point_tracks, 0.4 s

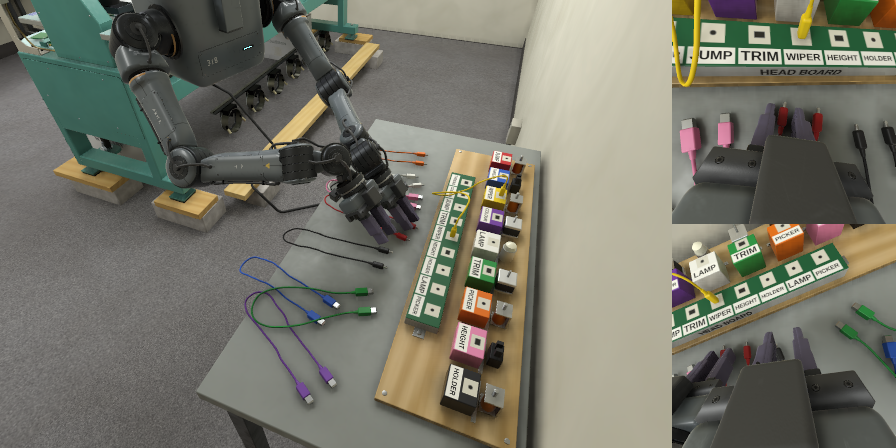R 114 23 908, 58 79 20, -58 57 -59, 27. L 195 -7 1036, 59 78 20, -56 57 -59, 27. Base. Camera 734, 0 -72 -69
0: (354.9, 191.2, 0.884)
1: (389.3, 227.2, 0.922)
2: (379.1, 238.9, 0.894)
10: (383.3, 184.1, 1.012)
11: (404.7, 225.6, 1.023)
12: (412.7, 215.5, 1.050)
base: (0.000, 0.000, 0.000)

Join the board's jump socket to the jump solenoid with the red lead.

0: (354.8, 191.2, 0.884)
1: (389.2, 227.2, 0.922)
2: (379.0, 238.9, 0.894)
10: (383.3, 184.4, 1.013)
11: (407.0, 223.0, 1.031)
12: (410.4, 218.7, 1.043)
